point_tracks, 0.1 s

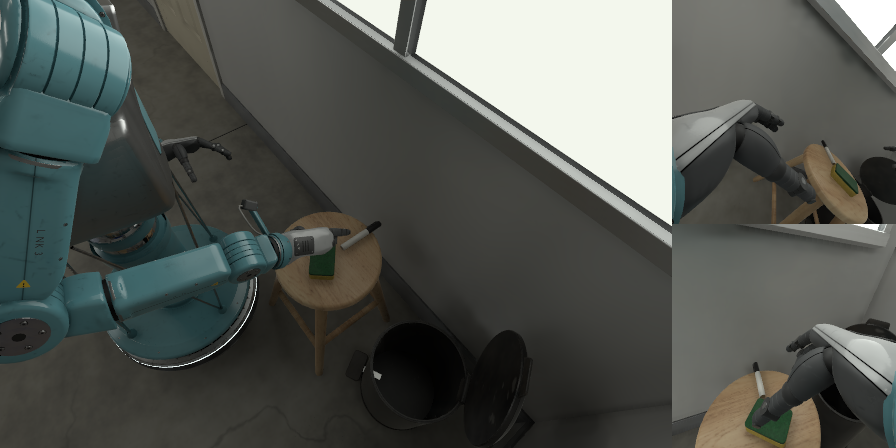R -34 19 764, 10 -11 99, 100 0 -10, 72, tips 15 -12 123, 16 106 124, 6 43 74. L -334 -155 938, 76 64 -11, -60 63 -49, 96, tips 15 12 123, 21 -106 124, 4 -106 125. Camera 1292, 1 -54 -84
0: (309.8, 240.4, 0.645)
1: (298.3, 231.7, 0.768)
2: (340.2, 231.7, 0.759)
3: (0.015, -0.012, 0.123)
4: (0.016, 0.106, 0.124)
5: (0.006, 0.043, 0.074)
10: (177.5, 137.1, 0.951)
11: (192.2, 177.1, 0.910)
12: (225.9, 153.2, 0.967)
13: (0.015, 0.012, 0.123)
14: (0.021, -0.106, 0.124)
15: (0.004, -0.106, 0.125)

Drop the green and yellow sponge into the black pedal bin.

0: (310.4, 245.8, 0.662)
1: (299.1, 236.5, 0.785)
2: (339.9, 236.5, 0.776)
10: (180.2, 142.9, 0.969)
11: (194.8, 182.3, 0.927)
12: (227.8, 158.4, 0.984)
